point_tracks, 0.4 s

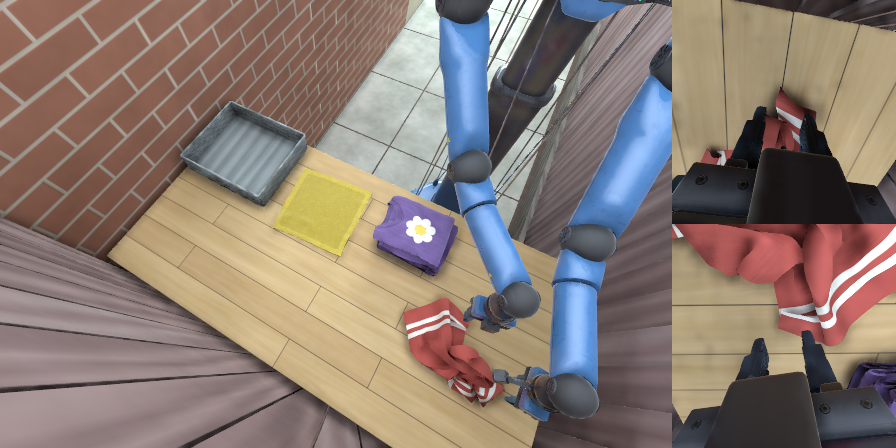R 381 258 845, 1 45 89, -94 -30 16, 40. L 442 412 768, 6 45 89, -53 77 -36, 40. Base. Camera 977, -3 -41 -91
0: (495.4, 309.1, 0.738)
1: (486.9, 322.2, 0.840)
2: (464.5, 314.5, 0.850)
10: (540.7, 392.0, 0.661)
11: (510.8, 402.5, 0.757)
12: (518.7, 379.0, 0.779)
base: (0.000, 0.000, 0.000)

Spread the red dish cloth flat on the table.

0: (492.2, 310.3, 0.754)
1: (484.3, 323.1, 0.856)
2: (462.3, 315.5, 0.866)
10: (535.9, 391.6, 0.678)
11: (507.2, 402.0, 0.774)
12: (515.0, 379.0, 0.795)
